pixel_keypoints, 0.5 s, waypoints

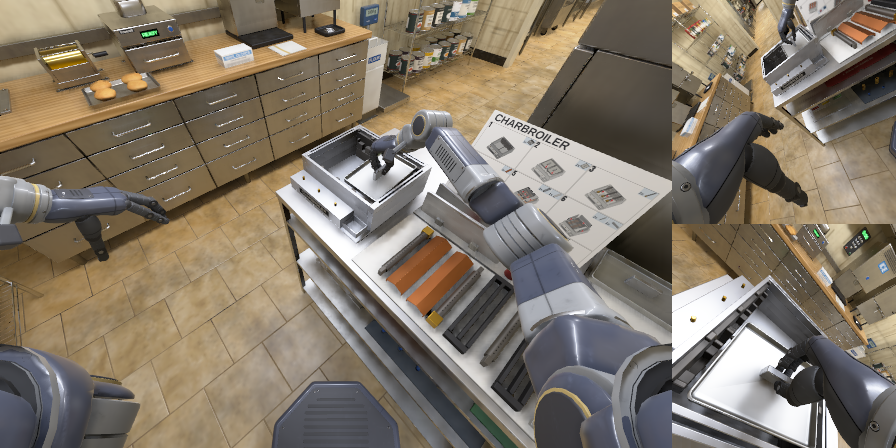R 140 -168 786, 7 53 84, -66 -61 44, 7, tips 14 37 124, 24 58 125, 6 59 125, -10 43 56, -22 42 51. L -400 24 503, 1 61 79, -64 61 -46, 96, tips 15 12 123, 21 -106 124, 4 -106 125, -13 -107 122, -28 -104 102. Base. Head 0 52. Camera 648, 0 -61 -79

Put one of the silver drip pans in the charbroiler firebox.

R548379520544428518541424513t503520492i498488495m500492496r500500500l501499500 L252452499 B500500500
